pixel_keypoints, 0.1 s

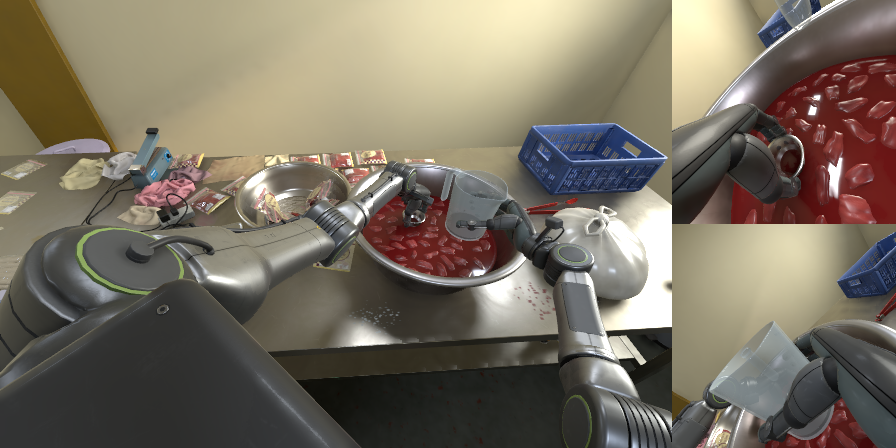R 345 -38 802, -83 -21 51, 52 -59 61, 104, tips 17 -10 147, 25 113 149, 5 112 149, -15 111 145, -33 107 129. L 261 -21 1050, 0 73 69, -66 51 -55, 54, tips 17 -19 148, 29 -91 149, 8 -91 149, -12 -51 66, -26 -50 60. Camera 830, 0 -72 -69

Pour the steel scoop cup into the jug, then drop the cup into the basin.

R685490499626495505637459494t500527504i500482501m501488500r500495500l500499501 L582451506571498510580486502t502480497i499510499m500510498r500500500l501501500
